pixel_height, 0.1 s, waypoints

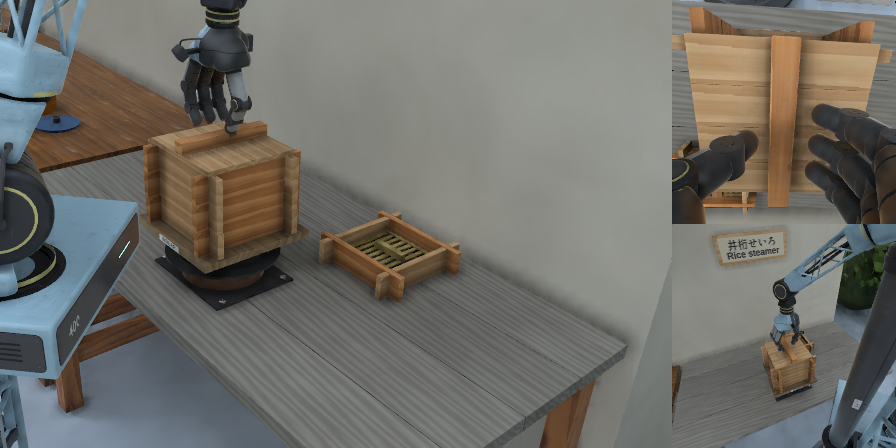R -187 506 1375, -3 100 3, -66 -4 75, 45, tips 0 -35 176, 30 33 178, 0 33 179, -30 33 178. Base. Camera 847, 3 46 89, 100 -6 0

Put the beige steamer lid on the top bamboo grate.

R208096386499500500501t500500500i500500500m500500500r500500500 B500500500
